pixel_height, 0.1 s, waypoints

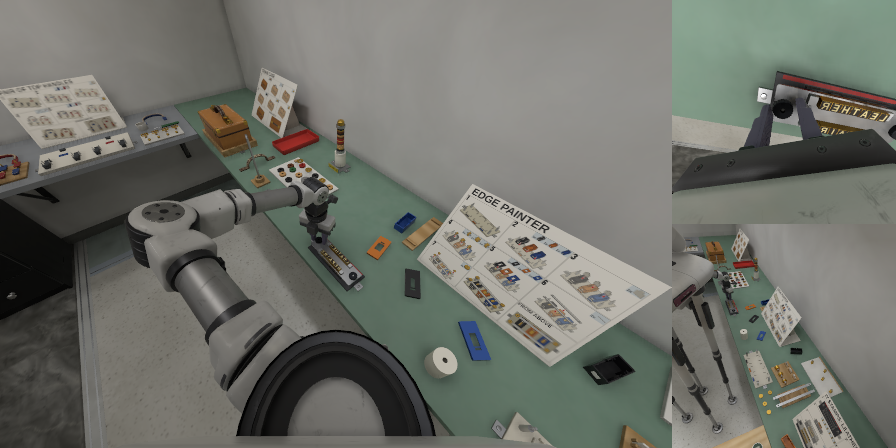R -60 641 490, 0 100 1, 91 0 -42, 33. Base. Head 0 49. Camera 683, 0 75 66, 100 0 0

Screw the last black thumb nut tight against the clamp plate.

R318238043499447500500 E500500
